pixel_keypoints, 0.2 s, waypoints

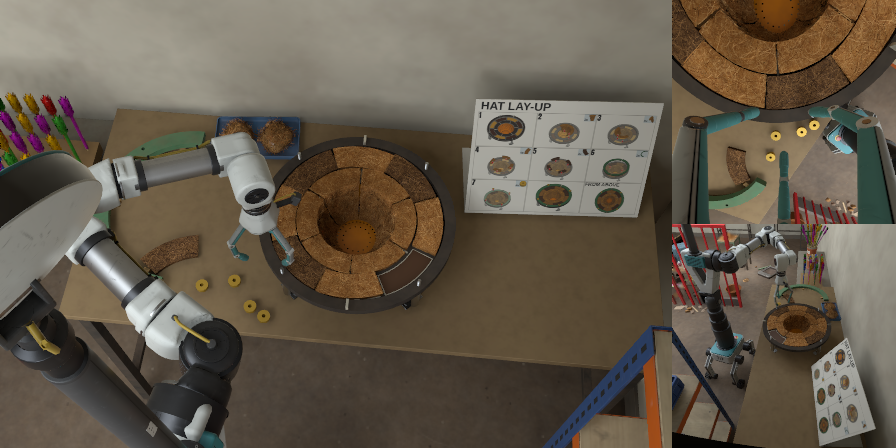R -152 55 1781, 3 47 88, -14 88 -46, 86, tips 0 -49 199, 43 25 199, -43 25 199. Base. Camera 1748, -2 -47 -88

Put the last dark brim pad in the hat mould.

R408492504408502502420558505t500500500i500500500m500500500 B500500500
